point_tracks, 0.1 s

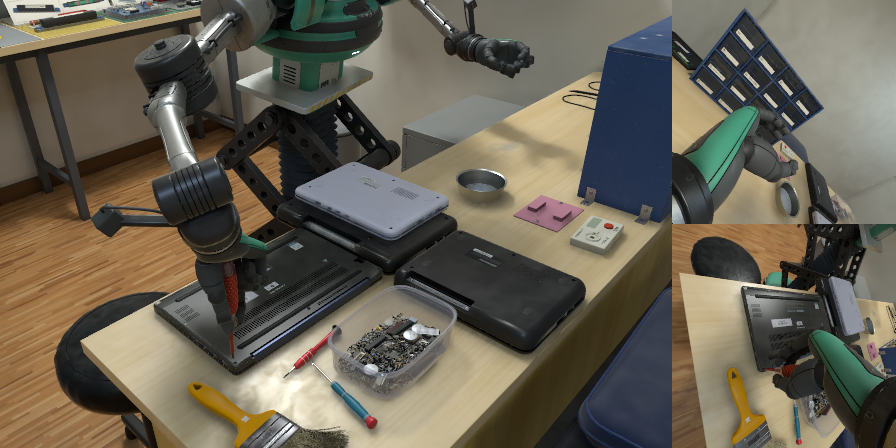R -133 118 763, 11 94 32, 1 -32 95, 10, tips 16 33 124, 24 59 125, 6 57 125, -10 44 56, -22 42 51. L 373 -357 1316, -19 52 -83, -98 -5 20, 42, tips 15 -18 124, 23 -75 126, 6 -75 125, -10 -40 66, -21 -39 60. Base. Camera 584, -2 -86 -51
0: (212.7, 227.4, 0.725)
1: (227.5, 322.3, 0.749)
2: (231.7, 311.2, 0.777)
3: (0.016, 0.033, 0.124)
4: (0.024, 0.059, 0.125)
5: (0.006, 0.057, 0.125)
6: (-0.010, 0.044, 0.056)
7: (-0.022, 0.042, 0.051)
10: (504.2, 43.8, 1.416)
11: (491.6, 59.2, 1.322)
12: (521.0, 59.2, 1.310)
13: (0.015, -0.018, 0.124)
14: (0.023, -0.075, 0.126)
15: (0.006, -0.075, 0.125)
16: (-0.010, -0.040, 0.066)
17: (-0.021, -0.039, 0.060)
base: (0.000, 0.000, 0.000)

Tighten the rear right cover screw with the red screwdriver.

0: (204.2, 228.8, 0.719)
1: (231.8, 318.4, 0.754)
2: (228.0, 311.8, 0.772)
3: (0.018, 0.051, 0.118)
4: (0.022, 0.051, 0.122)
5: (0.006, 0.051, 0.122)
7: (-0.021, 0.042, 0.050)
10: (504.2, 43.9, 1.416)
11: (491.7, 59.2, 1.323)
12: (521.1, 59.3, 1.311)
13: (0.015, -0.018, 0.125)
16: (-0.010, -0.041, 0.066)
